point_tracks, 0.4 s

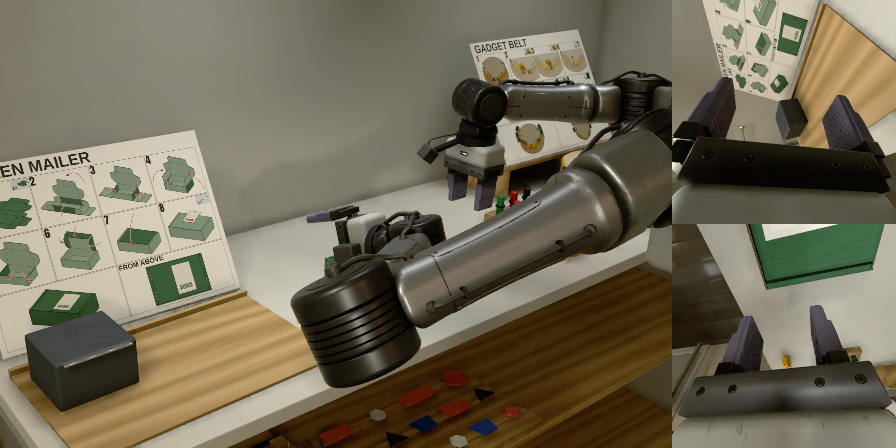R 240 -48 1449, -3 93 38, -62 -31 72, 52. L -12 41 1196, -72 6 69, 19 97 11, 94. Base. Camera 673, 2 -93 -38
0: (475.5, 131.3, 1.403)
1: (484.4, 202.2, 1.423)
2: (454.9, 190.7, 1.475)
10: (388.9, 247.3, 1.113)
11: (334.4, 288.0, 1.203)
12: (319.4, 213.0, 1.190)
base: (0.000, 0.000, 0.000)

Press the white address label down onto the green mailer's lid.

0: (498.4, 123.7, 1.431)
1: (516.3, 196.6, 1.435)
2: (469.0, 179.4, 1.517)
10: (388.8, 247.2, 1.113)
11: (334.4, 288.1, 1.203)
12: (319.2, 213.2, 1.190)
